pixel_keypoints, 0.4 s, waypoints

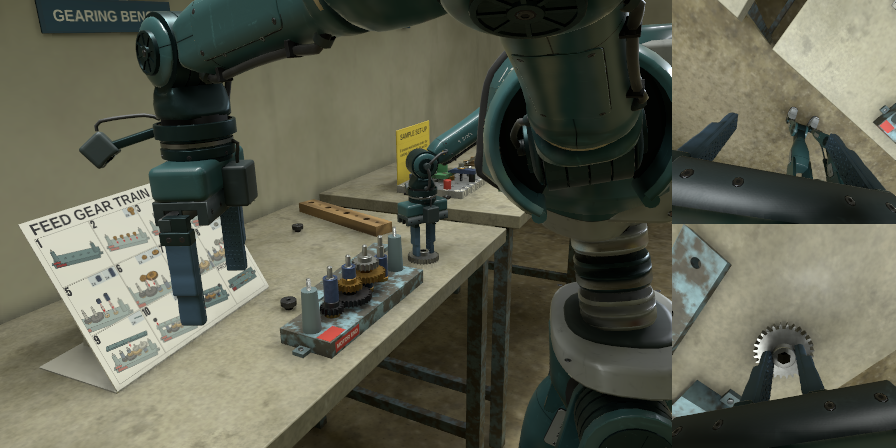R 208 60 1311, 7 95 30, 90 -19 39, 27. L -113 55 518, 6 95 30, 13 -31 94, 110. Base. Camera 492, -6 -95 -30

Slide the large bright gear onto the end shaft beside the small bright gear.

R585430487581505492589503484 B500501500
